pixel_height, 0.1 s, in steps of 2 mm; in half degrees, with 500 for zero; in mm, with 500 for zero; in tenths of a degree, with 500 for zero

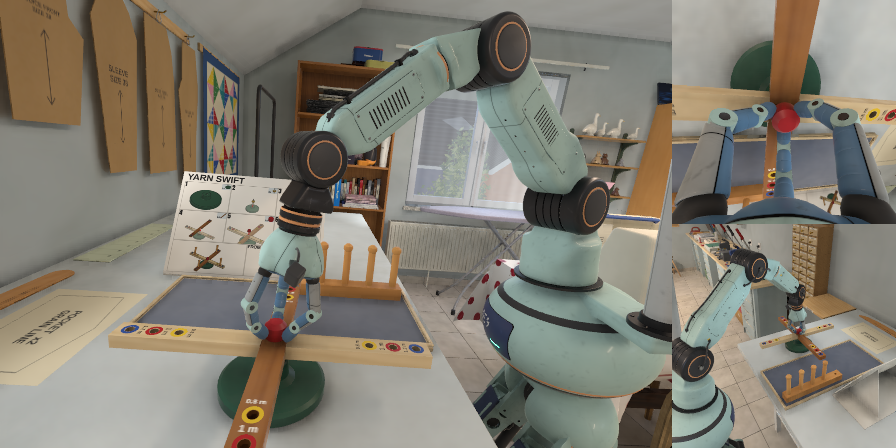R -65 261 431, -14 99 -7, -92 -11 37, 24, tips 0 -19 145, 18 11 145, -18 10 146. Base. Camera 1212, 2 22 98, 100 -8 0

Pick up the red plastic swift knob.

R276331472500500500485t500521489i474486485m527483482 B500500500
